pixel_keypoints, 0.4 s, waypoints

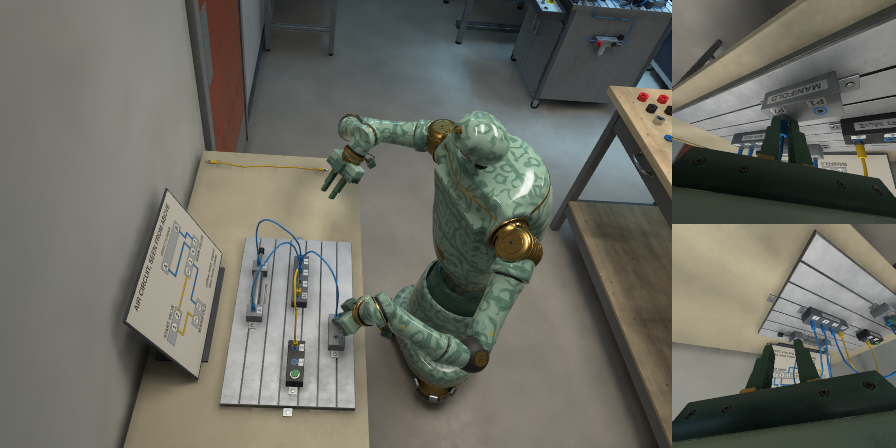R -22 -100 1587, -53 76 37, 62 65 -44, 28. L 8 266 1448, -49 26 83, -65 53 -55, 12. Base. Camera 1324, 8 -67 -74

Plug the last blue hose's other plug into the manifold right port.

R513403500487443500497457500 L525632498496648494508631502 B500500500
